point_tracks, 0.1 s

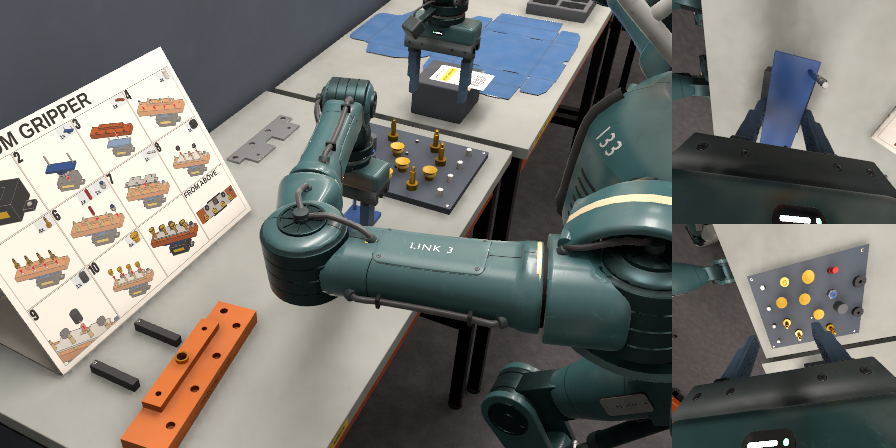R 169 -223 1183, 0 80 60, -89 -27 37, 74. L 16 8 1062, 0 81 59, -89 -28 37, 50. Base. Camera 699, 0 -80 -60
0: (443.1, 18.1, 1.111)
1: (464.0, 94.4, 1.166)
2: (410.6, 82.9, 1.200)
10: (346.8, 158.8, 0.991)
11: (325.1, 221.6, 1.075)
12: (366.8, 234.8, 1.049)
base: (0.000, 0.000, 0.000)

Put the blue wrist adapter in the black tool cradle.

10: (346.3, 161.2, 0.993)
11: (327.4, 224.7, 1.075)
12: (363.0, 236.0, 1.053)
